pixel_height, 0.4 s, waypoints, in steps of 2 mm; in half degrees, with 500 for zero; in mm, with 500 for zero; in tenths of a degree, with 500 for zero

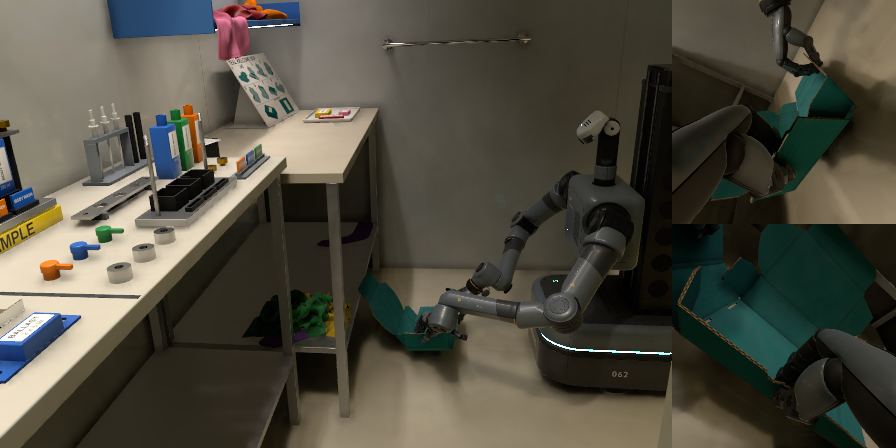R 395 1086 1919, -2 100 -2, -97 -2 23, 0, tips 17 39 122, 24 52 125, 6 53 124, -13 52 121. L 249 1039 1729, -37 88 29, -19 24 -95, 0, tips 17 -39 123, 24 -52 124, 6 -52 124, -13 -50 122. Base. Camera 1187, -2 33 94, 100 5 0

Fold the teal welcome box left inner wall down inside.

R456318054500500500500t506533483i498475486m500490495r501493497 L424335078500499501500t506463479i498519490m500512494r501509495 B500500500
